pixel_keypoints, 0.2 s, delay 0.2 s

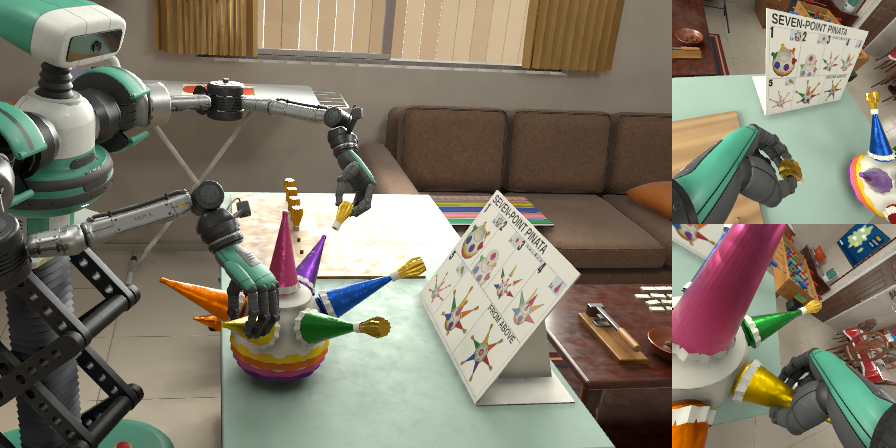R -144 168 1268, -16 96 22, 91 23 -34, 32, tips 15 22 125, 22 70 126, 4 67 125, -12 63 122, -27 64 109. L 25 -41 1706, -39 80 -46, -85 -50 -14, 20, tips 15 -28 124, 22 -65 126, 4 -63 125, -13 -57 121, -28 -60 109. Base. Camera 801, 7 -92 -37

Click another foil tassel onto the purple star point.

R414544506395639507412649507t504523494i499487496m500494497r500497499l500500500 L548430462522473447531485445t502480493i498514495m500507497r500499500l500499500 B500500500
